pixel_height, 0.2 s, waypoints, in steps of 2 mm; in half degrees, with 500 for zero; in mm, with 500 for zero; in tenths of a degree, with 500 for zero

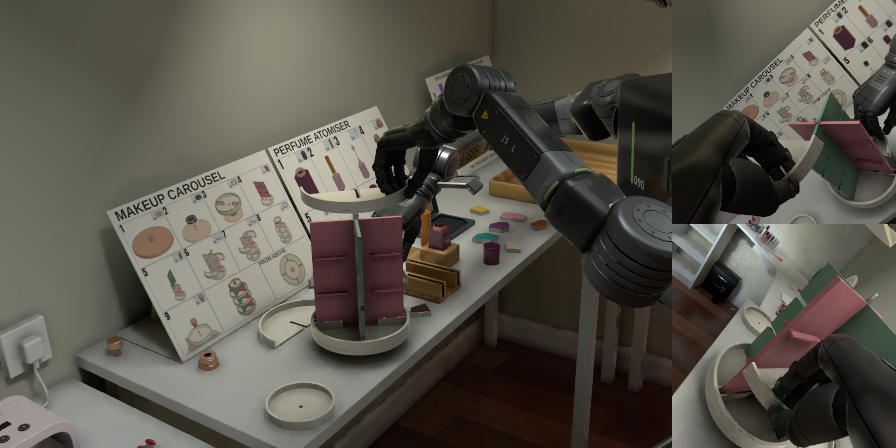R 74 622 1328, -22 95 -22, -58 -31 -75, 0, tips 16 37 124, 21 53 126, 3 52 125, -12 51 122, -27 49 109. L 85 407 1141, -15 98 14, 69 21 -69, 0, tips 15 -40 124, 21 -57 125, 4 -55 125, -13 -55 122, -28 -54 110. Base. Camera 1524, -2 37 93, 100 6 0

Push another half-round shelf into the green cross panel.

R393263452501499498499t497516494i499488495m500498499r500494498l500500500 L405187559500500500499t500484494i499511496m501505498r501504498l500500500 B500500500
